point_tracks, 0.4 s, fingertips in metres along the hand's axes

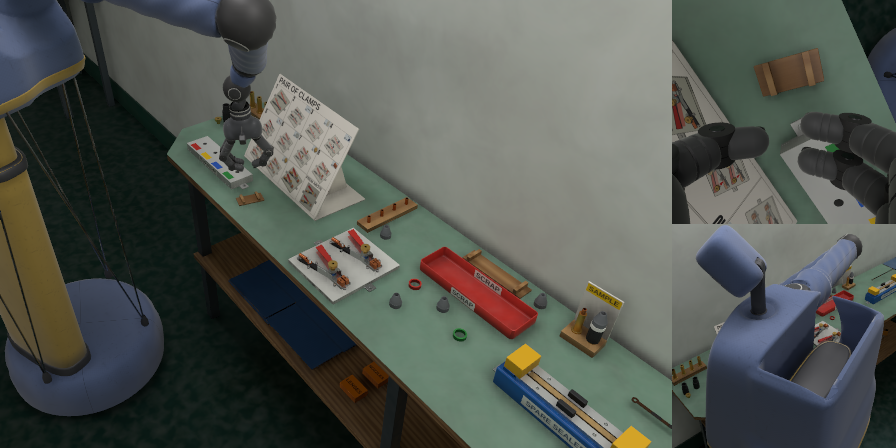R -266 -174 1906, 3 77 64, -100 6 -3, 22, tips 0 -23 159, 15 21 161, -15 22 160. Base. Camera 1163, 2 -78 -63
0: (242.3, 131.6, 1.829)
1: (254.3, 165.2, 1.907)
2: (240.3, 166.0, 1.906)
3 thumb: (0.000, -0.023, 0.159)
4 index: (0.015, 0.021, 0.161)
5 middle: (-0.015, 0.022, 0.160)
base: (0.000, 0.000, 0.000)

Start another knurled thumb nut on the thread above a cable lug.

0: (231.7, 110.6, 1.916)
1: (243.6, 144.1, 1.991)
2: (230.8, 143.2, 1.998)
4 index: (0.015, 0.022, 0.160)
